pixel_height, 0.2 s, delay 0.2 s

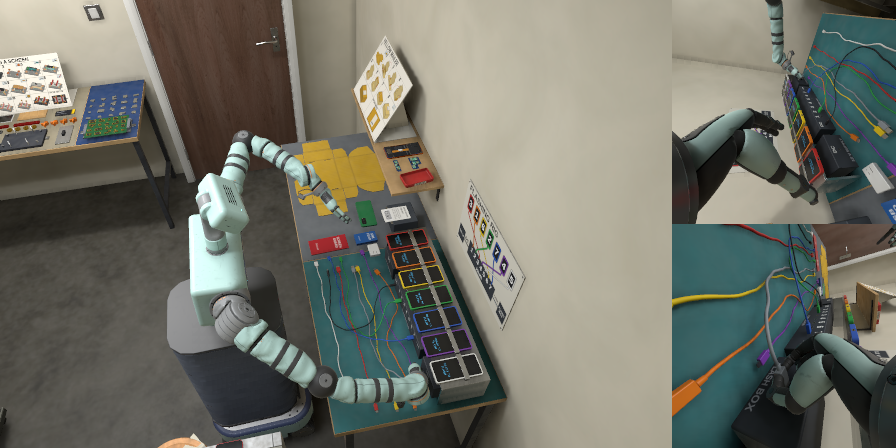R 241 1600 715, 48 87 9, -24 3 97, 4, tips 17 27 90, 15 49 92, 6 38 52. L -22 1359 1267, 58 81 9, -39 17 91, 81, tips 13 10 103, 18 -89 104, 3 -90 105. Base. Camera 1635, -3 75 67, 100 3 0

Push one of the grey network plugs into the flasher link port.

R424377035500501500496t500517491i504484490m500500500 L342213275500500500500 B500500500
